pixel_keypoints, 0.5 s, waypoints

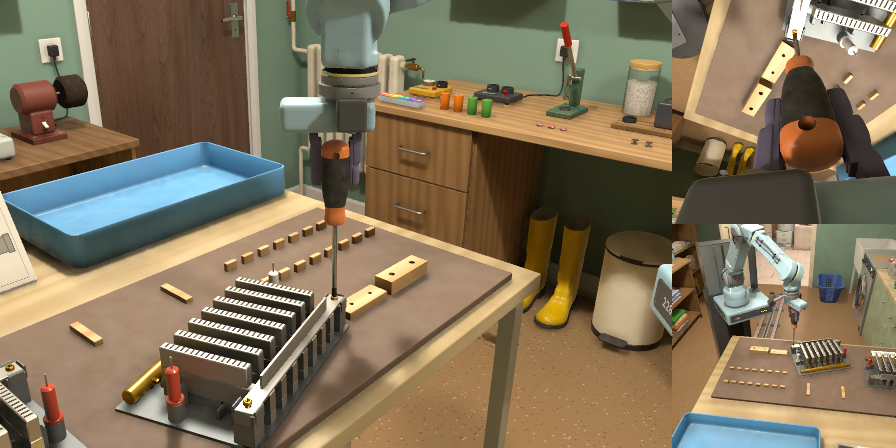R 14 -59 777, -1 93 37, -100 1 -6, 31. Base. Camera 476, 1 -92 -40

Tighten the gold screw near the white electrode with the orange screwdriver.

R512279482519444460499429507 B500500500
